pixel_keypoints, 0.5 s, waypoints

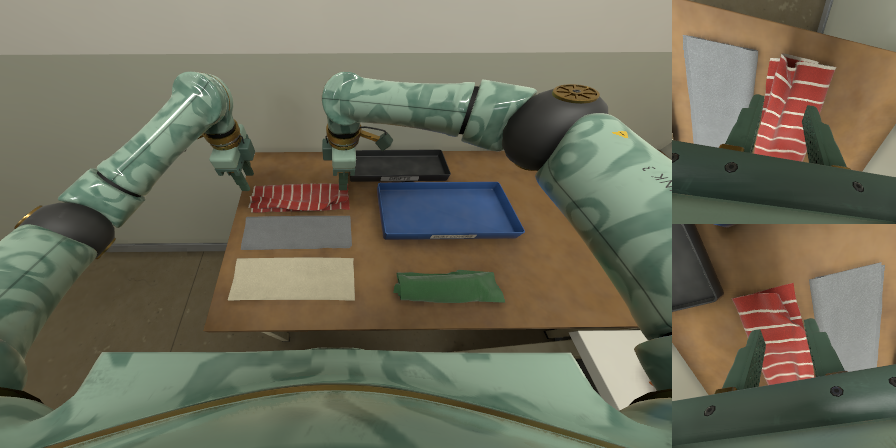R 17 -117 571, 1 47 88, 1 88 -47, 41. L -228 -115 572, 0 49 87, 0 -87 49, 40. Base. Head 0 58. Camera 546, 0 -53 -85

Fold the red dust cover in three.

R507414523506431523506458556 L395386556415428540411451548 B500500500 E500500
